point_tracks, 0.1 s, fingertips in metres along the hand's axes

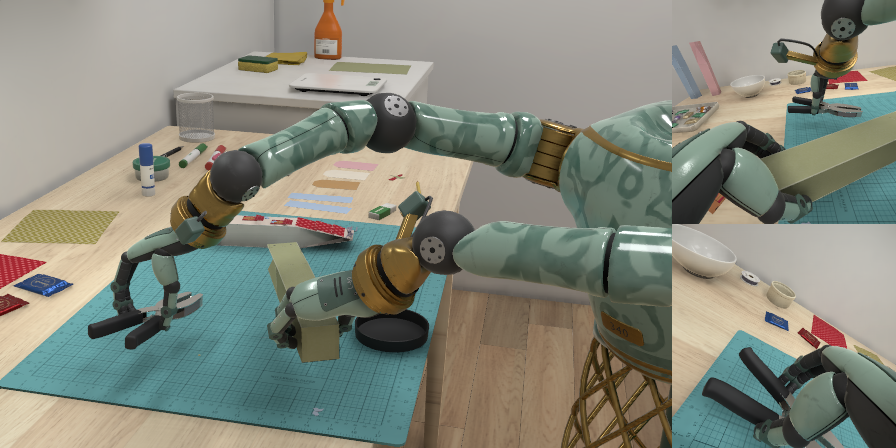R -220 105 974, -12 98 16, -89 -18 42, 41, tips 12 12 105, 17 66 106, 3 64 105. L -24 110 870, -12 56 82, 98 -5 19, 34, tips 13 -14 104, 17 -61 105, 3 -61 105. Camera 517, 2 -93 -36
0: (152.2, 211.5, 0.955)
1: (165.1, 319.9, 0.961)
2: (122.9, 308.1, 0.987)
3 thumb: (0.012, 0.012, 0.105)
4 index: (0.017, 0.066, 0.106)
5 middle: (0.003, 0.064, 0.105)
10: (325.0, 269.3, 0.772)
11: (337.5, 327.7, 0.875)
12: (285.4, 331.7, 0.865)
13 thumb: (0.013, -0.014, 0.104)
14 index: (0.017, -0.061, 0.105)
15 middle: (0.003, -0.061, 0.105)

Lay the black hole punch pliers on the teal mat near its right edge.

0: (152.2, 211.1, 0.954)
1: (160.1, 318.1, 0.964)
2: (127.8, 309.1, 0.984)
3 thumb: (0.013, 0.024, 0.103)
4 index: (0.017, 0.058, 0.104)
5 middle: (0.004, 0.061, 0.104)
10: (324.9, 269.4, 0.772)
11: (330.2, 328.3, 0.873)
12: (292.5, 331.2, 0.866)
13 thumb: (0.012, -0.021, 0.103)
14 index: (0.018, -0.057, 0.104)
15 middle: (0.003, -0.058, 0.105)
